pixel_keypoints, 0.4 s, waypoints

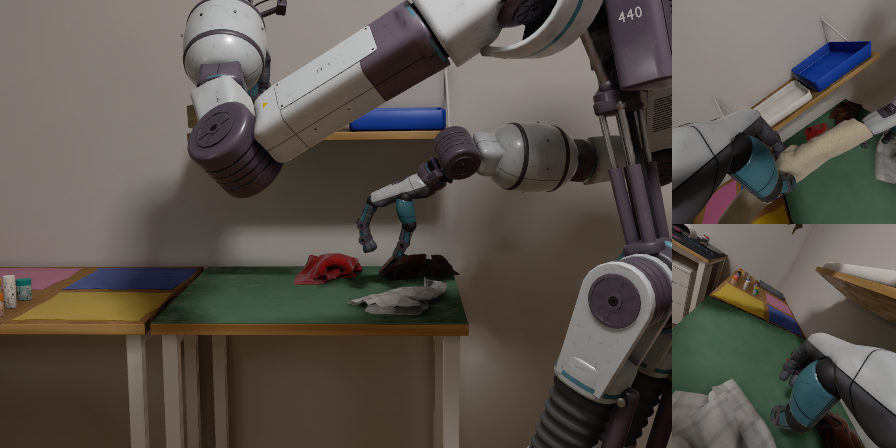R 99 48 2034, -14 96 23, -88 -23 42, 45, tips 21 25 154, 30 90 155, 6 90 154. L -160 -234 1942, 1 99 15, -12 15 -98, 11, tips 23 -36 154, 30 -71 155, 5 -65 157. Base. Camera 1202, -1 -99 -14

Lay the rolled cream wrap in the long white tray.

R555449500559537501534528500t500500500i500500500m500500499 L420207518420298521422297515t501479494i499511496m502511495 B500500500
